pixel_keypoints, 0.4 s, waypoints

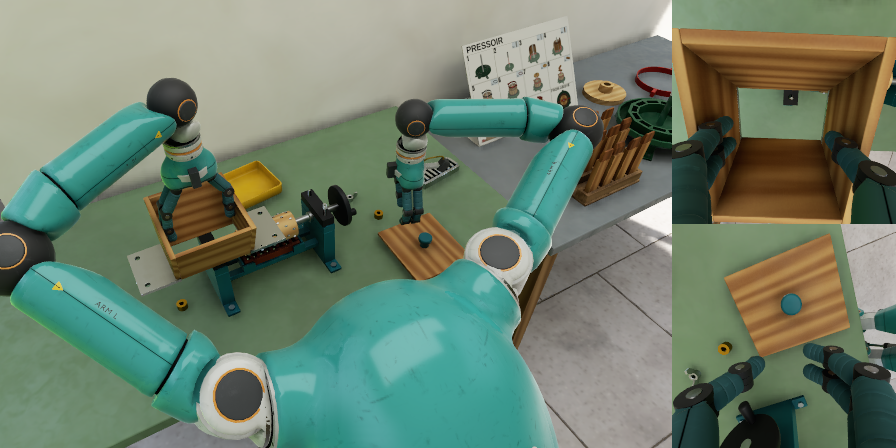R 150 -31 1169, 1 71 70, 19 69 -70, 38, tips 0 -28 145, 12 27 146, -12 27 146. L -239 -11 950, 1 71 70, 88 -33 33, 93, tips 0 52 150, 12 -60 150, -12 -58 150. Base. Camera 921, -1 -71 -70

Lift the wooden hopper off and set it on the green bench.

R551386472548439477547470472t500500500i500500500m500500500 L307460447367517458281562443t500522495i500483494m500483495 B500500500
